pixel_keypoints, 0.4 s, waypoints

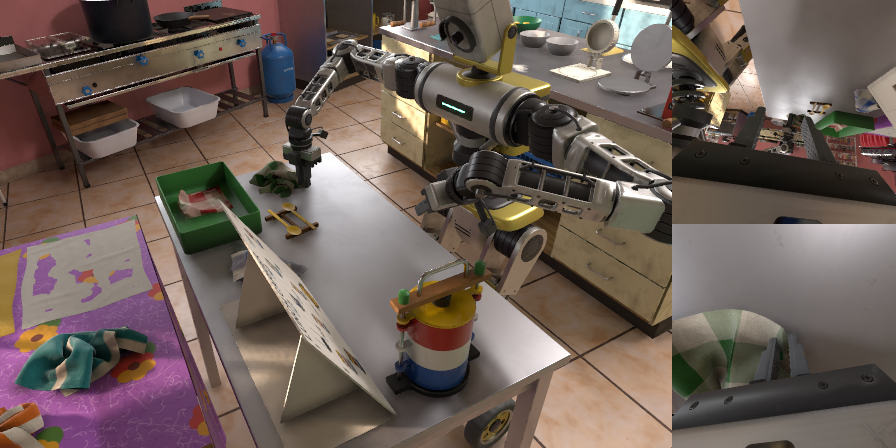R -97 -129 1539, 4 83 56, 81 30 -50, 14. L 200 -36 1032, -24 23 94, -93 23 -29, 51. Base. Camera 757, -4 -83 -56

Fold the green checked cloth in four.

R465384501464435499471438502 L623446500 B500500500
